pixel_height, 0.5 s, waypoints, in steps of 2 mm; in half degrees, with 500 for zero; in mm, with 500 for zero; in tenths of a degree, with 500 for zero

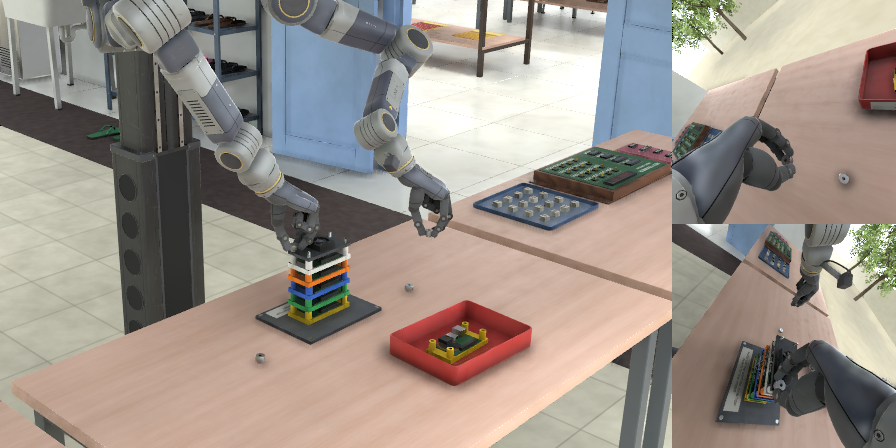R -69 725 1736, 0 100 0, 87 0 48, 9, tips 15 34 124, 23 58 125, 6 58 125, -10 42 56, -22 42 51. L 200 769 1919, 0 100 -1, -100 0 0, 9, tips 15 -35 124, 24 -58 125, 6 -60 125, -10 -43 56, -22 -42 51. Base. Camera 1686, 0 37 93, 100 -1 0

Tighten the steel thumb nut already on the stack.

R294241481500592499491t501514495i500495498m500496498r500501500l500500500 L427228459500500500491t501487496i499505498m500507497r500500500l500500500 B500500500
